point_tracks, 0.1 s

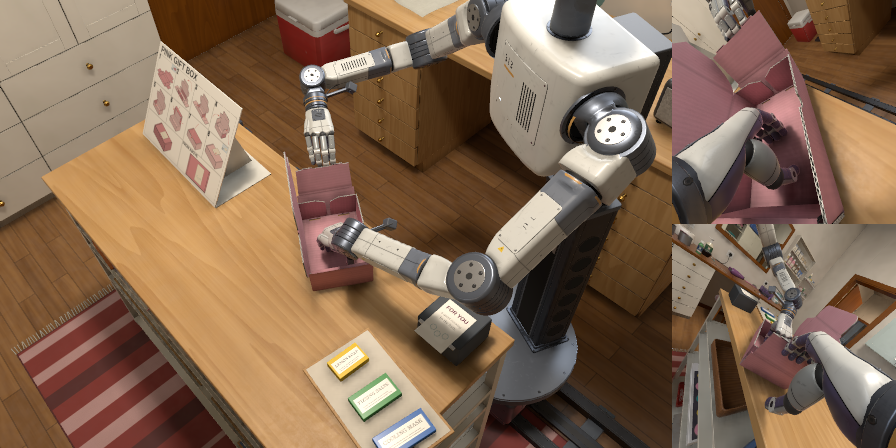R -17 -169 1635, 12 93 35, 7 34 -94, 72, tips 15 4 124, 21 90 126, 4 90 126, -12 91 122, -28 93 108. L 20 78 1546, 7 64 77, 40 69 -61, 50, tips 15 -16 123, 20 -81 125, 4 -81 125, -13 -82 122, -27 -85 109. Base. Camera 2092, -7 -64 -77
0: (322.7, 114.4, 1.593)
1: (327.5, 155.1, 1.678)
2: (329.5, 163.6, 1.592)
3: (0.015, 0.004, 0.124)
4: (0.021, 0.090, 0.126)
5: (0.004, 0.090, 0.126)
6: (-0.012, 0.091, 0.122)
7: (-0.028, 0.093, 0.108)
10: (340.2, 223.9, 1.454)
11: (348.8, 264.5, 1.525)
12: (337.5, 244.3, 1.568)
13: (0.015, -0.016, 0.123)
14: (0.020, -0.081, 0.125)
15: (0.004, -0.081, 0.125)
16: (-0.013, -0.082, 0.122)
17: (-0.027, -0.085, 0.109)
base: (0.000, 0.000, 0.000)

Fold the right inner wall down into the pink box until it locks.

0: (323.7, 120.5, 1.564)
1: (328.6, 161.8, 1.648)
2: (330.7, 170.7, 1.562)
4: (0.021, 0.091, 0.126)
5: (0.004, 0.091, 0.125)
10: (341.0, 227.0, 1.459)
11: (350.1, 268.1, 1.528)
12: (338.2, 246.7, 1.574)
13: (0.015, -0.013, 0.125)
14: (0.021, -0.082, 0.125)
15: (0.004, -0.082, 0.126)
16: (-0.013, -0.083, 0.122)
17: (-0.027, -0.084, 0.109)
